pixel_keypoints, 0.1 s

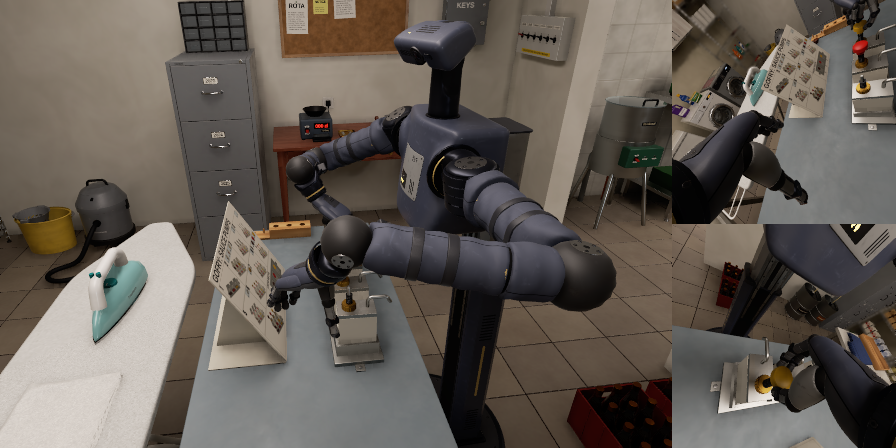R 8 42 1223, 1 89 45, 92 17 -36, 28, tips 14 25 124, 23 67 125, 5 68 124, -10 43 56, -22 42 51. L -43 159 769, 2 89 46, 70 32 -64, 96, tips 15 12 123, 21 -106 124, 4 -106 125, -13 -107 122, -28 -104 102. Base. Camera 807, -2 -89 -46

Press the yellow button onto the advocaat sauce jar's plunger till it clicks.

R501469505496526504507529508t507546477i497475491m500476490r500500500l501499501 L470548500496658500453614500 B500500500
